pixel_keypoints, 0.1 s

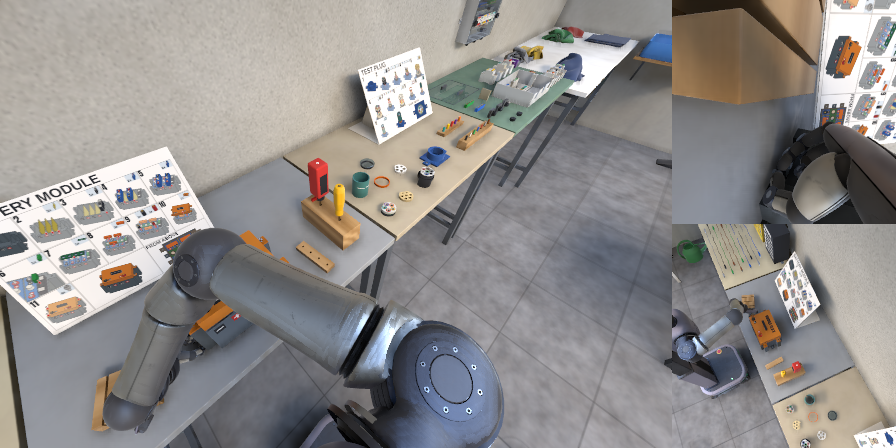R -313 270 618, 46 18 87, -69 -55 48, 0, tips 14 29 91, 16 46 92, 6 37 57, -8 34 52. Base. Head -48 49. Camera 644, 0 -66 -75

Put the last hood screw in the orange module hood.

R311691502369678499364665504t501506497i501495498m500500498r500500498 B500500500 E501500
